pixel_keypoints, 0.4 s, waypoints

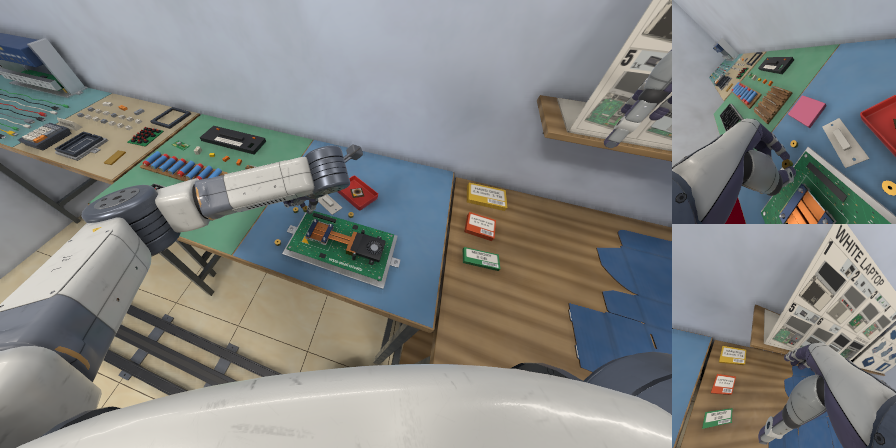R 416 -147 351, 0 59 81, 73 -55 40, 96, tips 15 -12 123, 21 106 124, 4 106 125, -13 107 122, -28 104 102. L -79 -45 642, 2 59 81, 74 54 -41, 3, tips 15 -34 124, 16 -59 125, 7 -45 63, -10 -43 55, -22 -42 51. Base. Head -5 54. Camera 564, 0 -59 -81

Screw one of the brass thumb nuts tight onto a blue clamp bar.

R879187497776372497796325498 L474434472480486481475484470t502489497i502509496m500500500r500500500l501501501 B500500500 E501500
